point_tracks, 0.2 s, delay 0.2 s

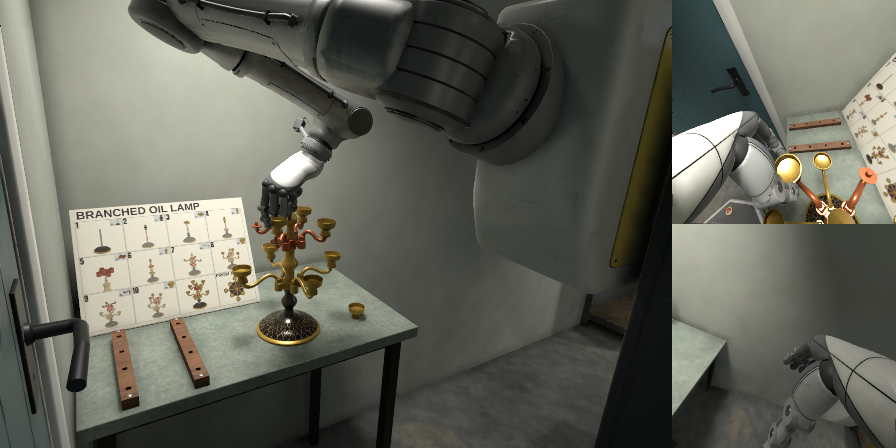R 388 -222 1082, -12 95 27, -31 -30 90, 104, tips 9 -10 133, 25 112 135, 7 113 135, -11 113 131. L -122 -12 857, -20 83 52, 62 -30 72, 24, tips 14 -21 134, 16 -75 135, 7 -49 68, -11 -47 60. Base. Camera 543, 5 -96 -28
0: (494.5, 89.7, 1.049)
1: (499.7, 140.4, 1.026)
2: (469.7, 135.2, 1.138)
3: (0.009, -0.010, 0.133)
4: (0.025, 0.112, 0.135)
5: (0.007, 0.113, 0.135)
6: (-0.011, 0.113, 0.131)
10: (284.1, 164.6, 0.794)
11: (283.6, 213.9, 0.873)
12: (268.0, 220.3, 0.841)
13: (0.014, -0.021, 0.134)
14: (0.016, -0.075, 0.135)
15: (0.007, -0.049, 0.068)
16: (-0.011, -0.047, 0.060)
base: (0.000, 0.000, 0.000)

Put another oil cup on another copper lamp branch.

0: (494.7, 89.6, 1.049)
1: (500.0, 140.4, 1.025)
2: (469.9, 135.1, 1.137)
10: (283.2, 171.5, 0.799)
11: (280.4, 220.9, 0.872)
12: (270.1, 225.3, 0.851)
13: (0.013, -0.032, 0.132)
14: (0.018, -0.063, 0.133)
16: (-0.011, -0.046, 0.060)
